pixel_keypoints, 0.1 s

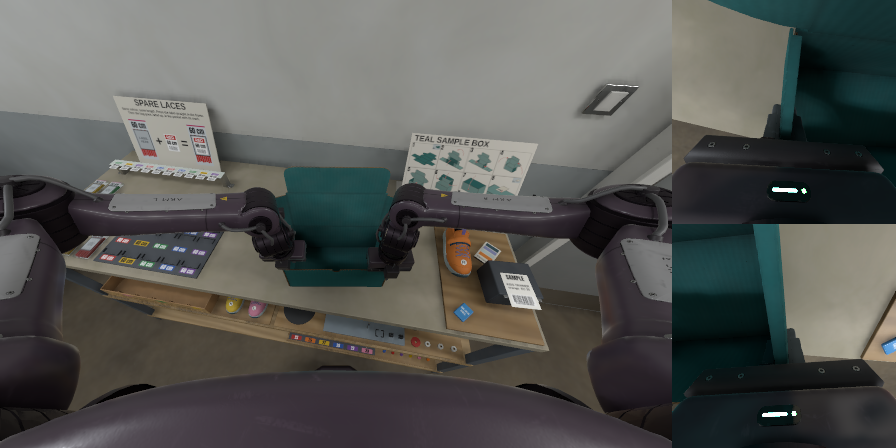R 135 150 650, -1 62 79, 100 0 1, 9. L -135 104 668, -1 35 94, 100 0 1, 9. Base. Head 0 52. Camera 1550, 0 -61 -79

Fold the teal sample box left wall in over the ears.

R555544500543576499550576499 L445535498458549499451549499 B500500500
